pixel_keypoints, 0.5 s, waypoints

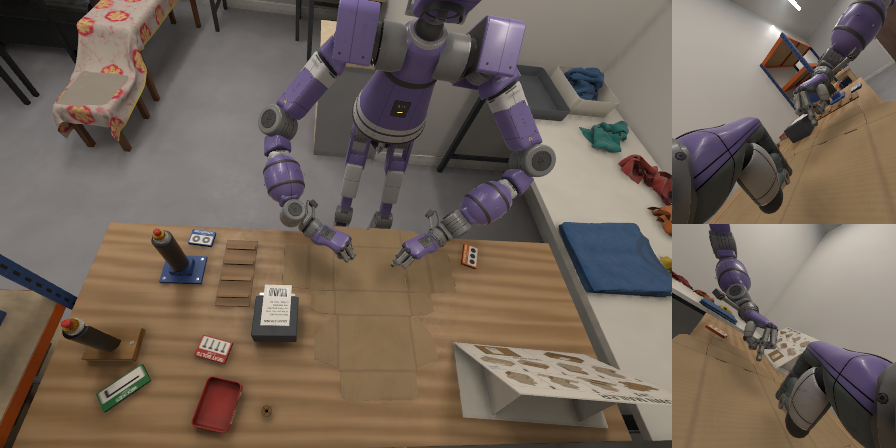R 41 103 961, 41 70 58, 77 7 -63, 0, tips 21 44 81, 18 48 125, 6 44 74, -10 41 67. L 186 125 974, -55 69 47, 64 -1 77, 0, tips 21 -44 81, 17 -48 125, 6 -43 74, -10 -41 66. Base. Camera 937, 12 -53 -84

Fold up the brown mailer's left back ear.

R496508500510547500515549500t501501500i500501500m500500501r500500500 L576525501553561505550563505t500500500i500499500m500500500r500500500 B500500500
